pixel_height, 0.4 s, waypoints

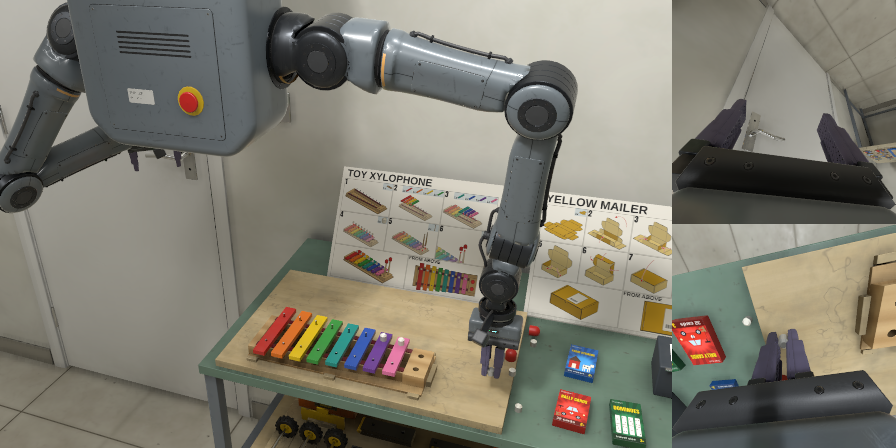R 285 865 1041, 0 100 0, -93 0 36, 13. L -476 631 1595, -12 88 46, -97 0 -23, 94. Base. Camera 944, -1 46 89, 100 3 0

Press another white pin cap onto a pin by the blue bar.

R423337103500500500487 L156161313 B500500500
